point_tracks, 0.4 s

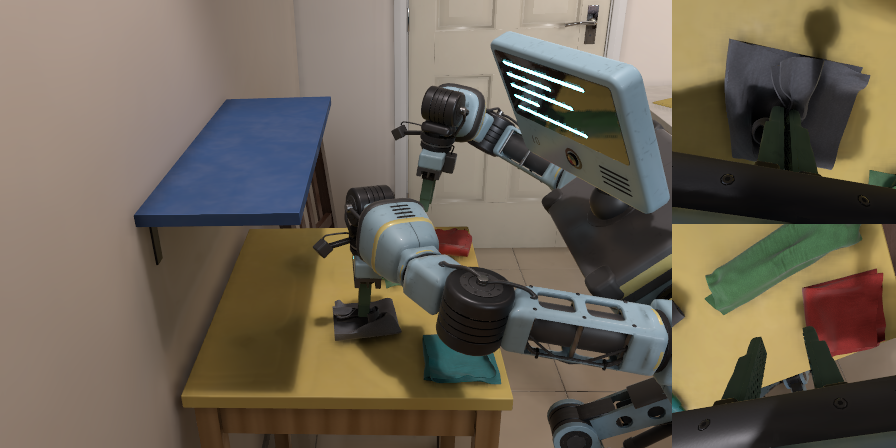R 190 -48 1389, -11 89 44, 29 -39 87, 37. L 52 158 1229, -4 92 40, -1 -40 92, 3. Base. Camera 715, -5 -90 -44
0: (434.6, 147.0, 1.337)
1: (422.5, 205.4, 1.364)
2: (427.0, 195.7, 1.414)
10: (366.4, 249.9, 1.181)
11: (362.4, 304.4, 1.239)
12: (363.1, 310.7, 1.218)
base: (0.000, 0.000, 0.000)

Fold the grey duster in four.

0: (434.7, 147.0, 1.337)
1: (422.5, 205.4, 1.364)
2: (427.0, 195.7, 1.414)
10: (366.6, 252.3, 1.185)
11: (362.5, 306.2, 1.244)
12: (363.2, 312.7, 1.223)
